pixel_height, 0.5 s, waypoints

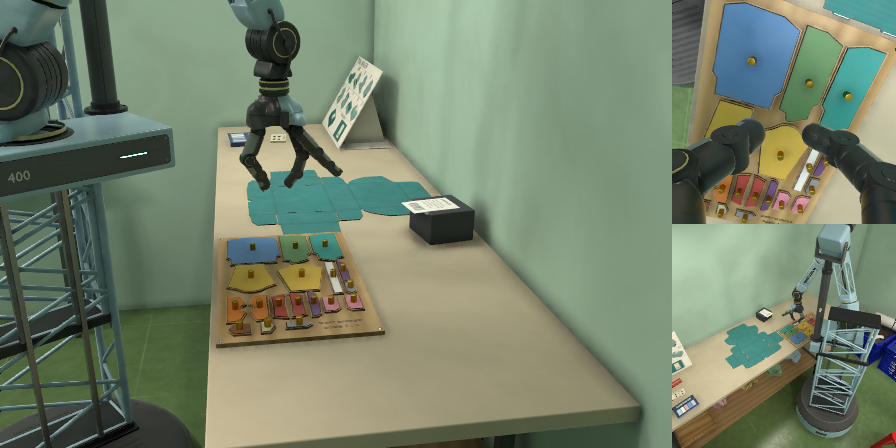R -123 410 1335, 0 100 0, 92 0 40, 30, tips 0 -28 176, 30 125 157, 0 25 178, -30 122 159. Base. Camera 582, 0 36 93, 100 0 0

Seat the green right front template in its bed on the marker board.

done
